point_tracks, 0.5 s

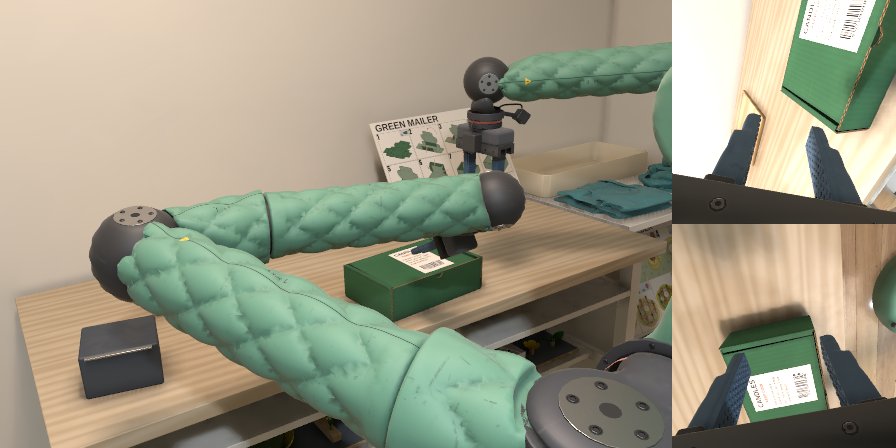R 294 -76 1285, 4 94 34, 56 26 -79, 60. L 136 20 1115, -46 26 85, 32 94 -11, 40. Base. Camera 566, -5 -94 -33
0: (484.1, 125.9, 1.244)
1: (467.3, 180.9, 1.317)
2: (496.8, 189.6, 1.254)
10: (456.1, 216.1, 1.013)
11: (419.2, 251.0, 1.112)
12: (407.6, 218.5, 1.119)
base: (0.000, 0.000, 0.000)

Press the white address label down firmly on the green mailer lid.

0: (483.3, 125.9, 1.244)
1: (466.5, 181.0, 1.317)
2: (495.9, 189.7, 1.254)
10: (455.9, 216.2, 1.013)
11: (419.0, 251.1, 1.112)
12: (407.4, 218.6, 1.119)
base: (0.000, 0.000, 0.001)
